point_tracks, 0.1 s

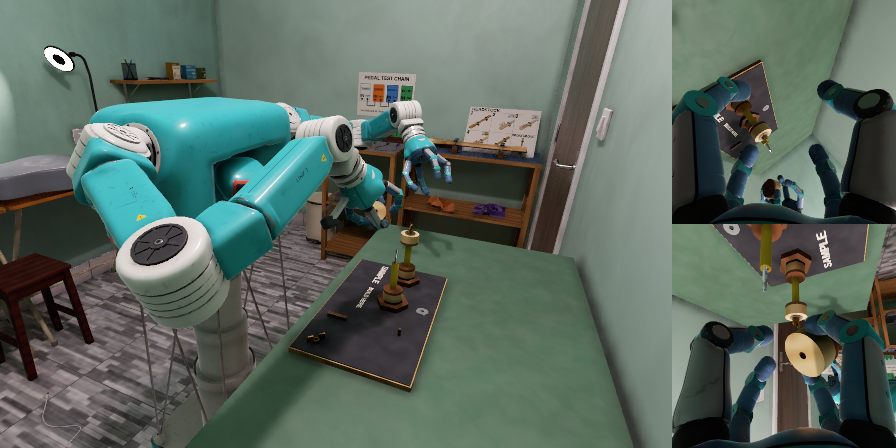R 89 -19 738, 50 50 71, -8 -78 62, 40, tips 0 -22 120, 32 0 123, 0 32 123, -20 0 120. L 241 -103 975, 25 91 -33, 97 -22 14, 77, tips 0 45 123, 45 0 123, 0 -45 123, -44 0 123. Base. Camera 469, 3 -93 -37
0: (352.6, 176.1, 0.653)
1: (384.2, 225.5, 0.719)
2: (379.4, 201.4, 0.756)
3: (0.000, -0.022, 0.120)
4: (0.032, 0.000, 0.123)
5: (0.000, 0.032, 0.123)
6: (-0.020, 0.000, 0.120)
10: (415.2, 142.2, 1.014)
11: (448.2, 178.4, 0.982)
12: (412.7, 186.1, 0.968)
13: (0.000, 0.045, 0.123)
14: (0.045, 0.000, 0.123)
15: (0.000, -0.045, 0.123)
16: (-0.044, 0.000, 0.123)
base: (0.000, 0.000, 0.000)

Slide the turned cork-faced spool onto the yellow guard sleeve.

0: (348.9, 178.0, 0.659)
1: (386.7, 223.2, 0.719)
2: (376.9, 210.1, 0.753)
3: (0.000, -0.022, 0.121)
4: (0.020, 0.000, 0.119)
5: (0.000, 0.020, 0.119)
6: (-0.020, 0.000, 0.119)
10: (415.3, 141.9, 1.014)
11: (448.3, 178.1, 0.982)
12: (412.7, 185.9, 0.968)
13: (0.000, 0.045, 0.124)
14: (0.046, 0.000, 0.123)
